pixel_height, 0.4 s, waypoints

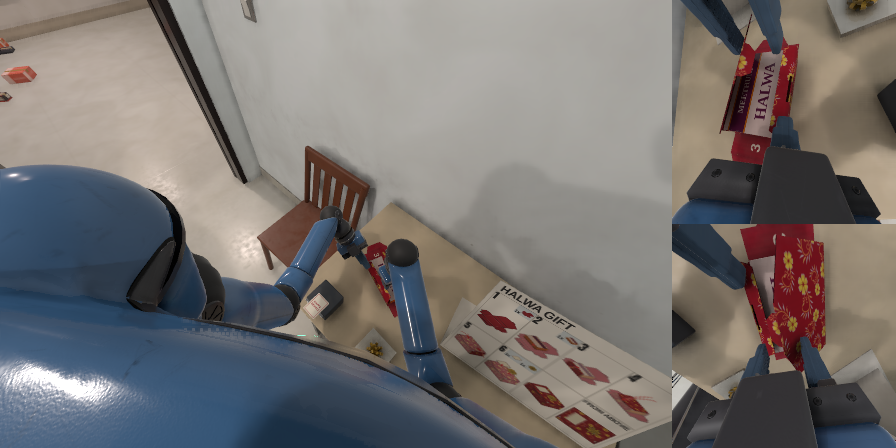R 186 758 272, 11 99 5, 91 -12 39, 46. L 108 804 351, 55 71 -43, -83 43 -36, 0. Base. Camera 866, 0 84 54, 100 0 0

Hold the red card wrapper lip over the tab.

R389283086495500512499 L368262060494500513501 B500500500
